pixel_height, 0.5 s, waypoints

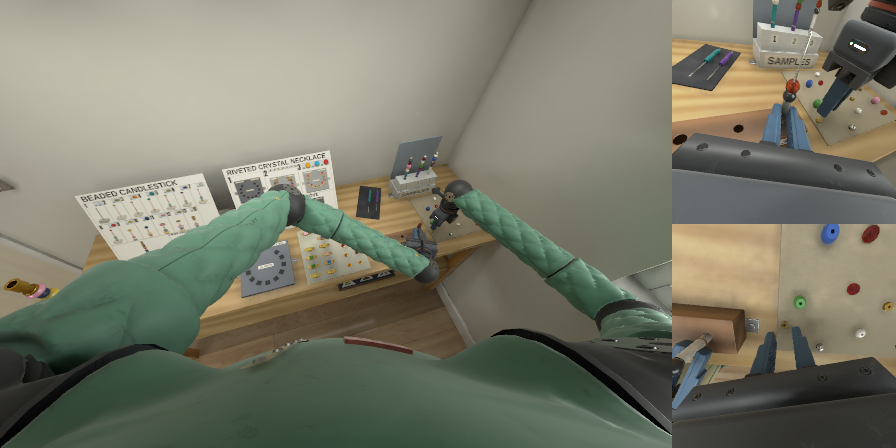R 422 794 529, 0 100 0, 83 0 56, 23. L 327 774 483, 16 33 93, 98 0 -18, 10. Base. Camera 847, 0 83 56, 100 0 0

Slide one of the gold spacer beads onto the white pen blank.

R432229016 L416232070499500500491 B500500500
